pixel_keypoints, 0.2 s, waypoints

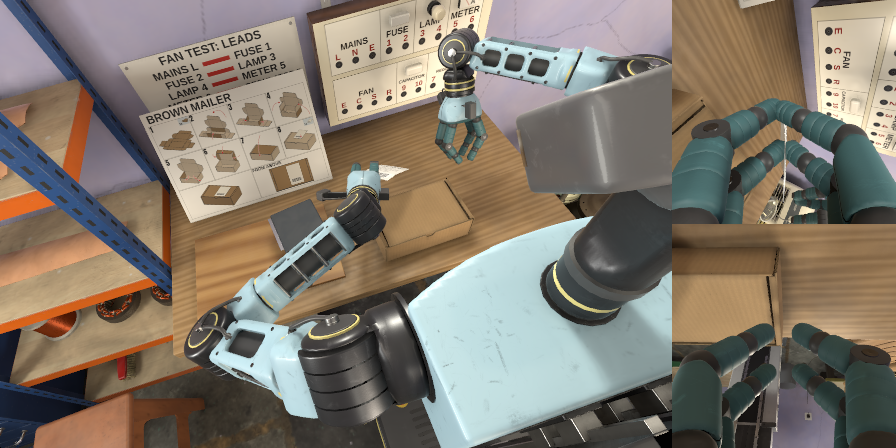R 284 -160 820, 19 84 50, 96 -27 10, 12, tips 18 -14 131, 19 14 131, -19 14 131, -19 -14 131. L 67 -104 795, 12 -42 90, -4 -91 -42, 0, tips 19 -1 128, 19 -8 132, -19 -3 130, -19 6 130. Base. Camera 1559, -12 -56 -82

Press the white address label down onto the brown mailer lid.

R622315499617397500627393499t500499500i500500500m500500500r500500500 L531458501529426505530439504t500475481i500545459m500539463r500461465 B500500500
